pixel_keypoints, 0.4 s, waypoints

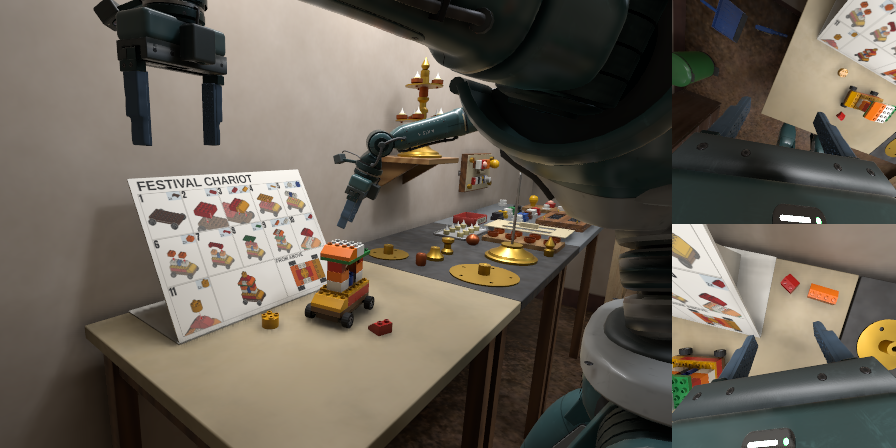R 27 -11 1036, -38 88 27, 26 -18 95, 78. L -181 -103 470, -4 98 21, 48 -17 86, 88. Base. Camera 346, 3 -98 -21

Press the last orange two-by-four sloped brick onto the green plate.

R516459567486515603510508576 L339200499378367500302365500 B500500500
